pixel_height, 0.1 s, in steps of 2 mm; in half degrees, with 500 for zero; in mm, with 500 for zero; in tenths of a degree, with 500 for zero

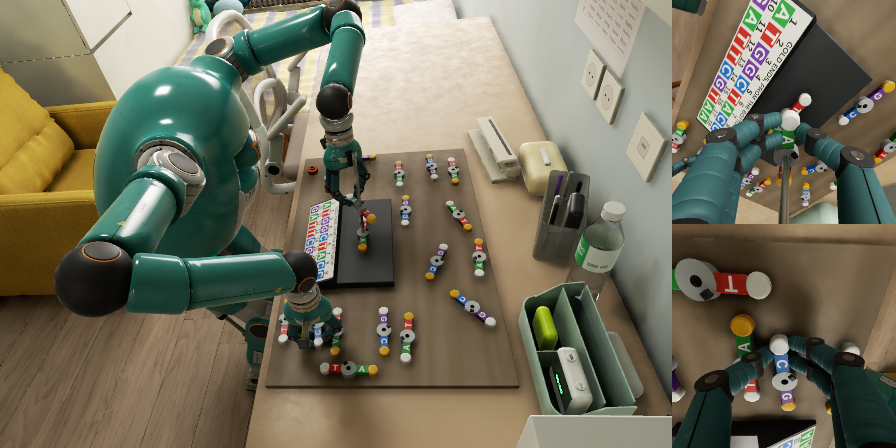R -144 807 505, -2 100 8, -100 -2 -1, 14, tips 0 -19 146, 12 12 147, -12 12 146. L -57 696 802, 3 99 -12, 86 4 51, 10, tips 0 19 146, 12 -9 146, -12 -8 146. Base. Camera 1588, -9 69 71, 99 13 0

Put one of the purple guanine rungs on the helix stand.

R314337389500500502486t500516493i500492496m500489496 L350210424500497500490t500483494i500512495m500513494 B500500500
